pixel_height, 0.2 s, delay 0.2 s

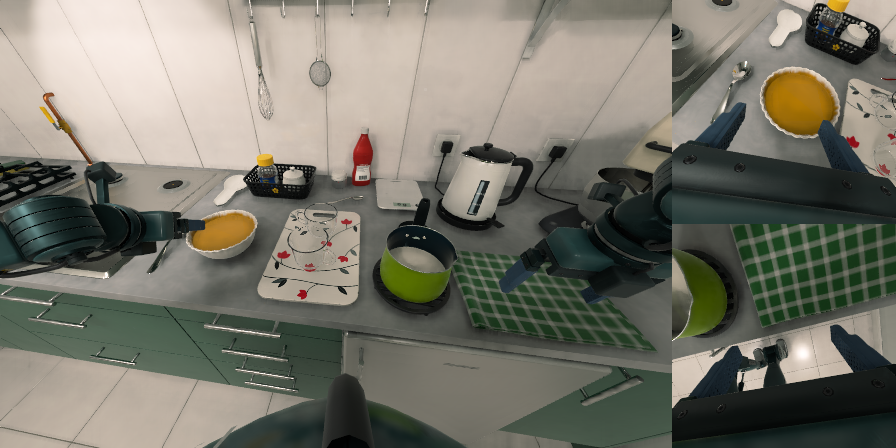R 333 297 213, 4 98 20, 99 0 -17, 110. L -334 289 360, -10 61 78, 99 1 11, 90. Base. Head 2 38. Camera 452, 0 62 79, 100 0 0

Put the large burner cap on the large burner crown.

R547288155 L173226163500500500500 B494435529 E499500
